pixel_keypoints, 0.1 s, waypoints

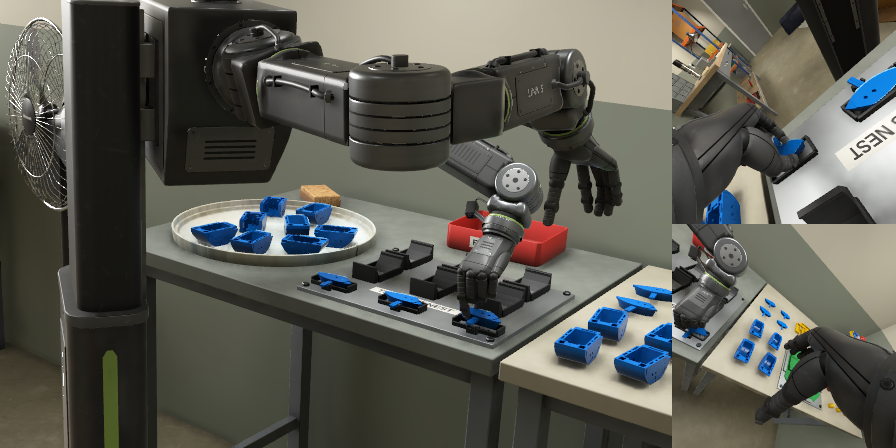R 300 -15 1211, -4 96 28, 73 -16 67, 81, tips 13 -10 103, 18 89 104, 3 90 105, -11 90 102, -24 88 86. L 209 131 1467, -5 96 27, 61 -18 77, 8, tips 13 -25 104, 13 -53 105, 6 -38 53, -8 -34 48, -18 -34 44. Base. Camera 553, 4 -96 -27

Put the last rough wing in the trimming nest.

R743342500710490500754472500t500500500 L639519501636626499630631503t500496500i501504499m500500500r500499500l500499499 B501500500
